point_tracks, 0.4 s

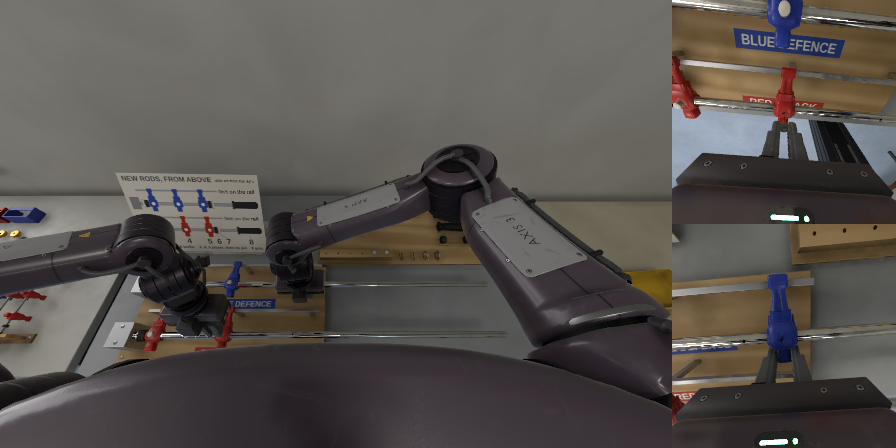R -85 192 633, 0 55 83, 100 -1 1, 19. L -280 245 528, 0 74 67, 100 0 1, 10. Base. Head 0 56. Camera 712, 0 -56 -83
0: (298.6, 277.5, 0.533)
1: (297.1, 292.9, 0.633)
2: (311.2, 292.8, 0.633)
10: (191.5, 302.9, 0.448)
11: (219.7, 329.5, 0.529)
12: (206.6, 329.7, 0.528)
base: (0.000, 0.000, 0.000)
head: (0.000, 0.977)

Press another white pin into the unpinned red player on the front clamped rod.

0: (298.7, 277.2, 0.534)
1: (298.7, 292.6, 0.634)
2: (309.9, 292.5, 0.634)
10: (194.0, 303.9, 0.457)
11: (219.3, 329.9, 0.538)
12: (210.7, 330.0, 0.537)
head: (0.001, 0.975)
